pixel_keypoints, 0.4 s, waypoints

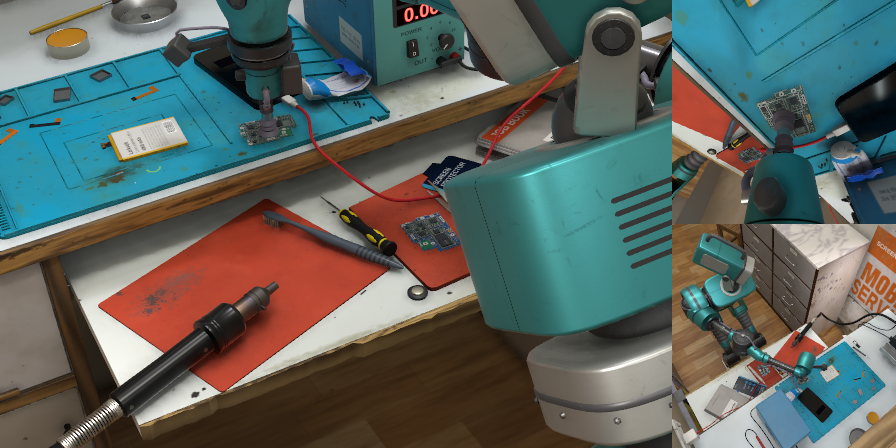R -76 -105 1273, 4 78 62, -15 -61 78, 0. Camera 772, -7 -79 -61

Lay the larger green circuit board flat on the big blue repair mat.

R423225502435386490429342514
